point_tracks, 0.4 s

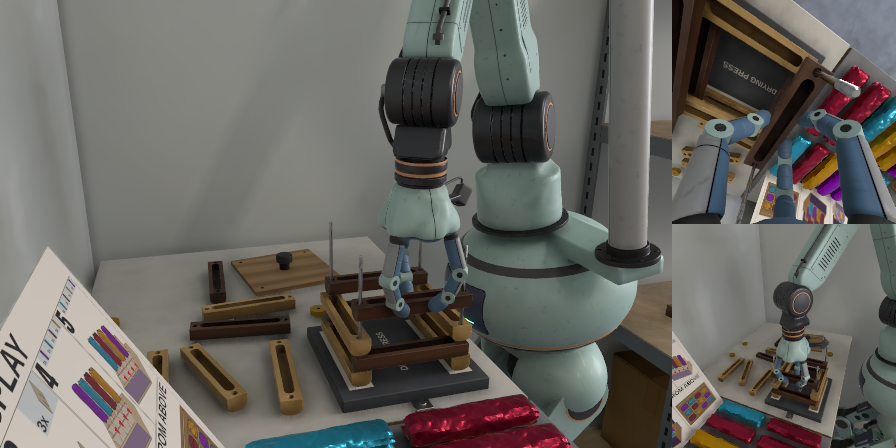R 98 92 730, 0 94 34, 27 32 -91, 33, tips 0 -25 148, 21 13 147, -21 13 147. Base. Camera 444, 0 -95 -31
0: (418.0, 205.1, 0.690)
1: (405.7, 288.1, 0.754)
2: (422.5, 306.9, 0.706)
3: (0.000, -0.025, 0.148)
4: (0.021, 0.013, 0.147)
5: (-0.021, 0.013, 0.147)
base: (0.000, 0.000, 0.000)

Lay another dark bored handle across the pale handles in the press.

0: (417.8, 225.5, 0.698)
1: (407.7, 308.6, 0.756)
2: (419.6, 322.9, 0.721)
3: (0.000, -0.008, 0.140)
4: (0.015, 0.001, 0.142)
5: (-0.016, 0.001, 0.143)
